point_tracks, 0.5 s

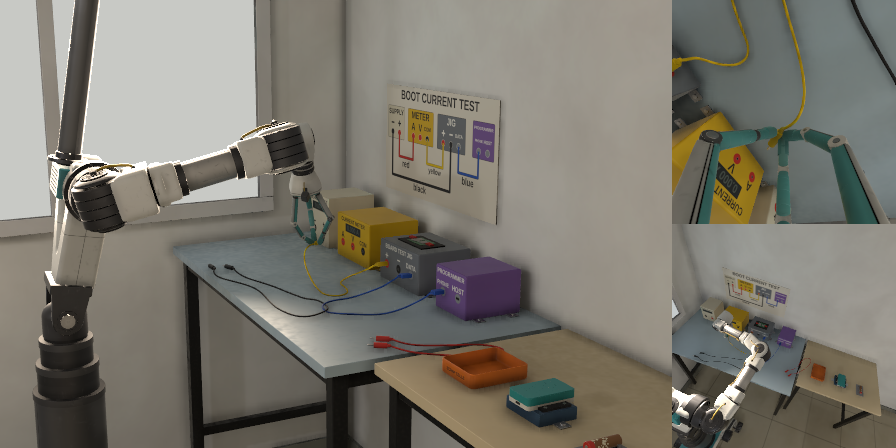R -59 43 2534, 12 88 47, -88 -12 46, 4, tips 0 -17 198, 4 1 199, -4 1 200. Base. Camera 695, 0 -97 -22
0: (306.5, 199.0, 2.478)
1: (316.6, 239.9, 2.528)
2: (308.7, 238.7, 2.539)
3: (0.000, -0.017, 0.198)
4: (0.004, 0.001, 0.199)
5: (-0.004, 0.001, 0.200)
base: (0.000, 0.000, 0.000)

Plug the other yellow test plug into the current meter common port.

0: (312.2, 205.7, 2.504)
1: (327.5, 248.2, 2.529)
2: (321.1, 245.2, 2.561)
3: (0.000, -0.004, 0.194)
4: (-0.018, -0.010, 0.189)
5: (0.018, -0.010, 0.189)
